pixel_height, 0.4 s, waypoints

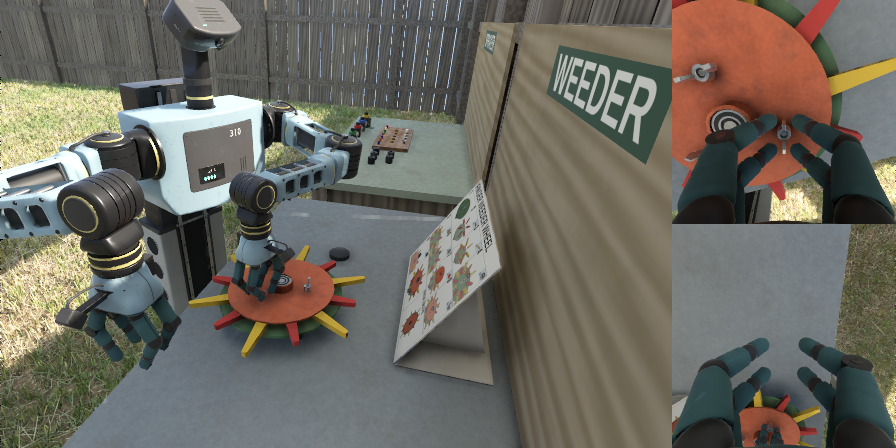R -264 421 418, 1 100 -2, -97 1 26, 30, tips 19 -23 131, 19 23 131, -19 23 131, -19 -23 131. L -145 515 686, 0 100 0, -55 0 -83, 14, tips 18 15 131, 19 -15 131, -19 -15 131, -19 15 131. Base. Camera 619, 1 46 89, 100 -3 0

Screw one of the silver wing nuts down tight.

R139346198500500500499t500500500i500500500m500499500r500500500 L258279127500500500501t500500500i500500500m500500500r500500500 B500500500
